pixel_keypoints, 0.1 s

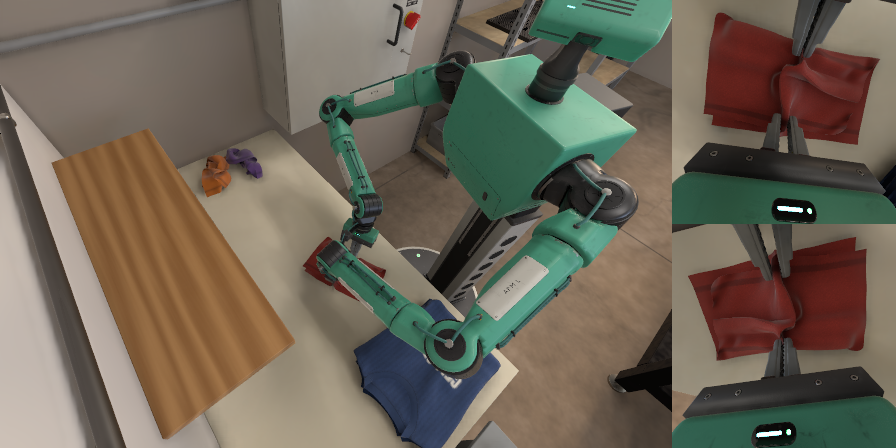R 63 100 1105, -17 74 65, -88 -41 25, 3. L 7 170 1052, 7 39 92, 87 43 -24, 11. Base. Camera 1776, 5 -58 -81

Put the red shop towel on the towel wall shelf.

R524504504519543505515541502 L499561504504578505498573502 B500500500
